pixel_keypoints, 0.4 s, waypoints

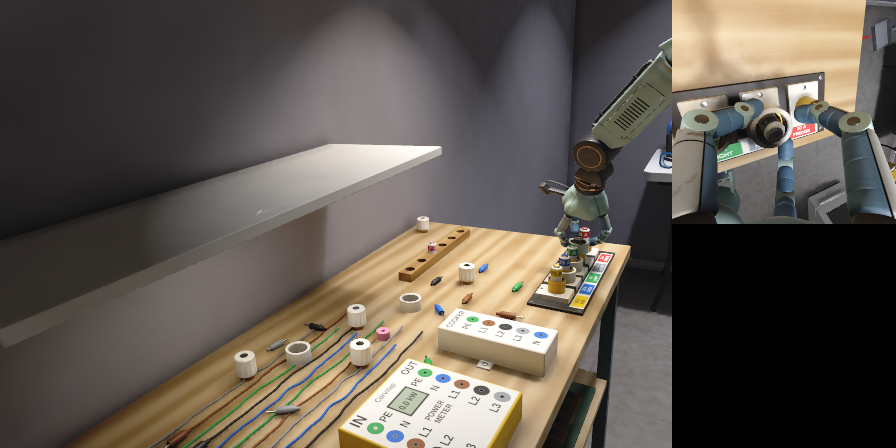R 567 29 1201, 15 73 67, 91 -37 20, 40, tips 0 -32 147, 18 10 144, -27 18 146. Base. Camera 514, -9 -95 -30

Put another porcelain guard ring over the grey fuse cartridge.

R747466503730529504746517502t500505499i505503502m503493499 B500500500
